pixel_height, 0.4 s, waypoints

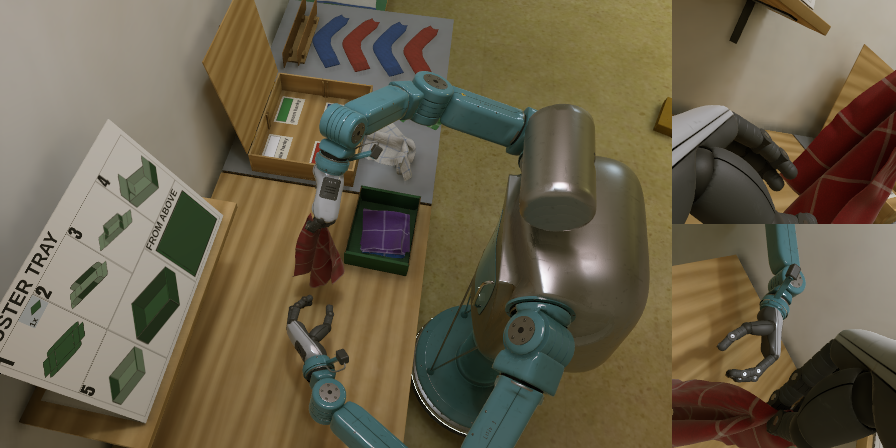R -42 889 546, -30 95 10, -9 7 -99, 0, tips 13 46 123, 22 50 125, 1 50 127. L -42 1051 426, 37 31 88, 92 0 -39, 33, tips 16 -23 124, 21 -71 125, 4 -71 125. Base. Camera 1256, 0 85 52, 100 0 0

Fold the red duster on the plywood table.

R316221367500500500500t506524488i496480490m504487493 L317305205500500500499t500500500i500500500m500500500
